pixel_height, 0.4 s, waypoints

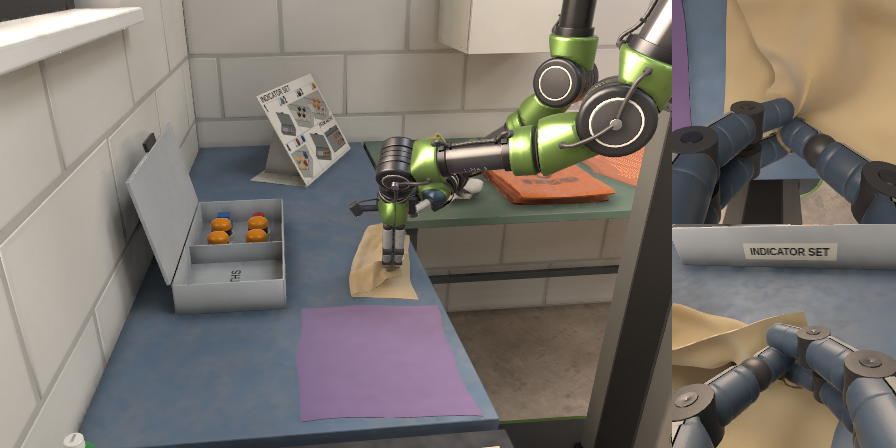R 126 519 1224, -89 31 -34, -36 0 93, 0, tips 0 -2 145, 12 -1 146, -12 6 147. L 106 530 1013, 0 100 1, 2 0 100, 0, tips 0 7 146, 12 -3 147, -12 -3 147. Base. Camera 594, 0 41 91, 100 1 0

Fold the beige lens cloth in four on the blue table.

R381201098500500500501t500525484i500481488m500477488 L379247087500500500501t500473483i500522487m500522487 B500500500
